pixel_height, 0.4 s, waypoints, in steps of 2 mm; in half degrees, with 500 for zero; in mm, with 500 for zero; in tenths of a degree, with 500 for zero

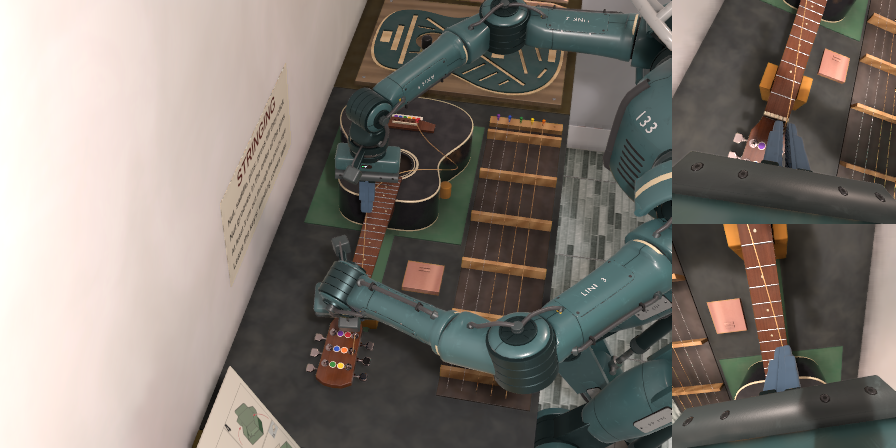R 30 1254 1383, -2 100 -2, -99 -1 12, 0. L 7 1282 1145, 9 86 51, 99 -3 -12, 6. Base. Camera 2086, -1 69 73, 100 2 0

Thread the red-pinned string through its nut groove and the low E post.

R366203416500500500501 L355314402500500500509 B500500500
